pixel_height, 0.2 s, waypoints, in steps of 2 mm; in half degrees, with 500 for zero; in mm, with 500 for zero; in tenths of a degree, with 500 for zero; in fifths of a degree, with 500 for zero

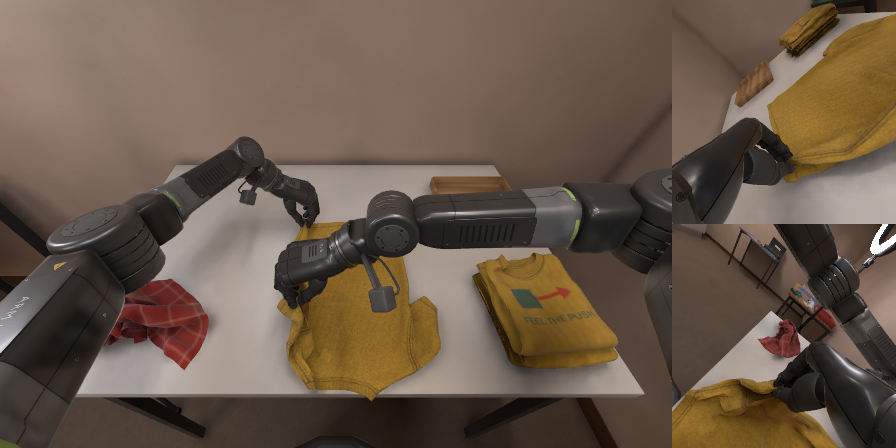R -70 442 246, -22 98 -1, -97 -22 -4, 0, tips 14 38 125, 21 49 125, 4 47 125, -12 47 122, -28 49 109. L -78 523 511, 7 100 1, -99 7 -7, 0, tips 15 -39 125, 21 -54 126, 6 -52 127, -13 -47 122, -28 -49 109. Base. Head 0 42. Camera 1349, 0 72 69, 100 0 0

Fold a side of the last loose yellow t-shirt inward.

R302299452500498506500t507542475i497476488m501488493r500500500l500500500 L305221413500501499500t506456474i499524488m499515492r500500500l500500500 B500500500 E499500
